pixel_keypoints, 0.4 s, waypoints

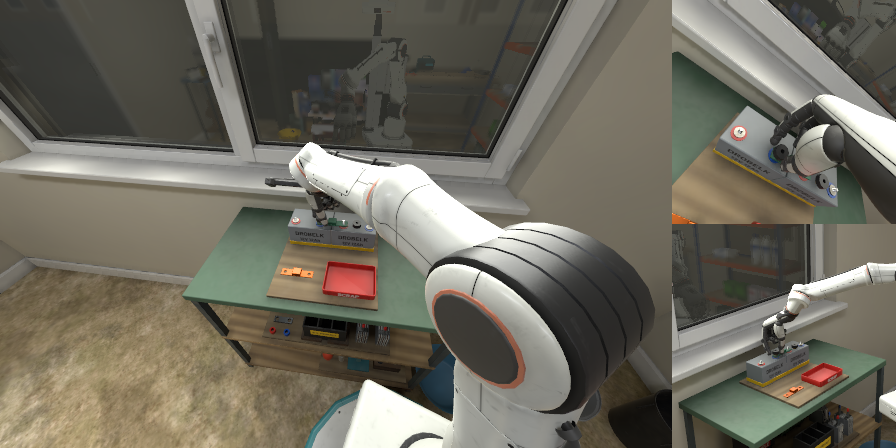R -54 -25 762, 0 73 68, 13 -67 73, 2, tips 2 50 177, 42 83 178, 8 64 114, -14 58 101, -30 56 91. Camera 644, 0 -73 -69

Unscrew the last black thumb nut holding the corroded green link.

R481443500483493492484483508t514491500i486509500m500500500r500500499l500500500
